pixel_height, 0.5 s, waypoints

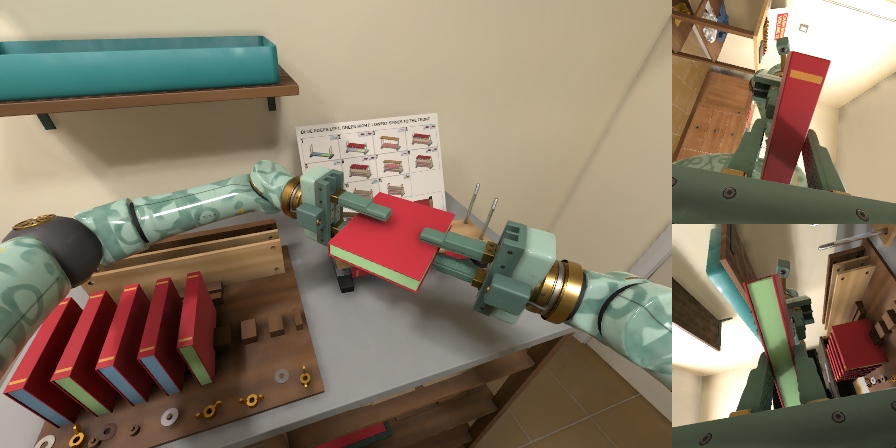R 120 247 280, -86 0 51, 0 100 0, 22. L 61 246 318, 84 -1 -54, 0 -100 1, 38. Base. Head 18 37. Camera 512, 0 60 80, 100 0 0

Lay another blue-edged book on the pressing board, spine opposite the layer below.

R428244263500502501478 L354219263500498504500 B500500500 E501500
